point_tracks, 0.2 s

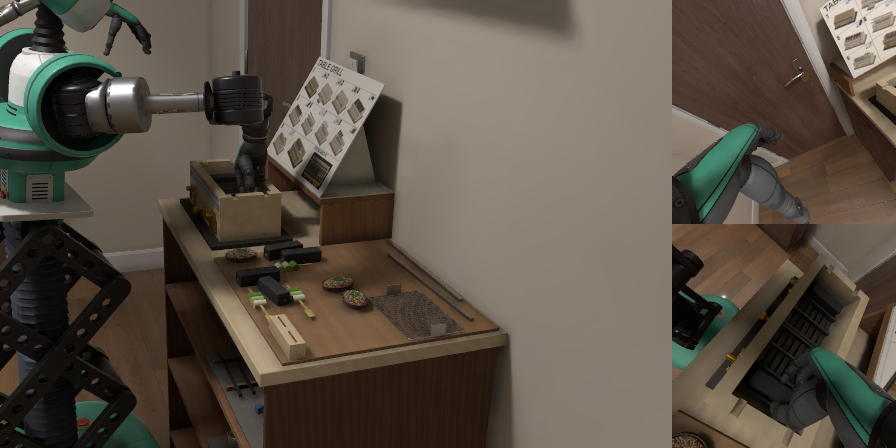R -212 -68 1909, 11 99 -13, -36 16 92, 17, tips 15 24 124, 15 70 125, 6 43 71, -10 40 61, -22 39 55. L -588 -489 2237, -4 94 34, -84 15 -51, 96, tips 15 12 123, 21 -106 124, 4 -106 125, -13 -107 122, -28 -104 102. Base. Camera 1525, 5 -94 -34
0: (242.1, 146.3, 1.924)
1: (248.9, 193.4, 1.892)
2: (244.8, 196.3, 1.926)
3: (0.015, 0.024, 0.124)
4: (0.015, 0.070, 0.125)
5: (0.006, 0.043, 0.071)
6: (-0.010, 0.040, 0.061)
7: (-0.022, 0.039, 0.055)
10: (124.6, 5.8, 2.196)
11: (106.1, 50.5, 2.208)
12: (146.4, 49.0, 2.267)
13: (0.015, 0.012, 0.123)
14: (0.021, -0.106, 0.124)
15: (0.004, -0.106, 0.125)
16: (-0.013, -0.107, 0.122)
17: (-0.028, -0.104, 0.102)
base: (0.000, 0.000, 0.000)

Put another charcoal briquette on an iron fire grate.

0: (241.9, 142.1, 1.921)
1: (248.7, 189.2, 1.888)
2: (244.6, 192.2, 1.923)
3: (0.014, 0.025, 0.124)
4: (0.015, 0.069, 0.125)
5: (0.006, 0.043, 0.072)
6: (-0.010, 0.040, 0.065)
7: (-0.021, 0.039, 0.057)
10: (124.6, 5.6, 2.195)
11: (106.1, 50.3, 2.207)
12: (146.4, 48.9, 2.266)
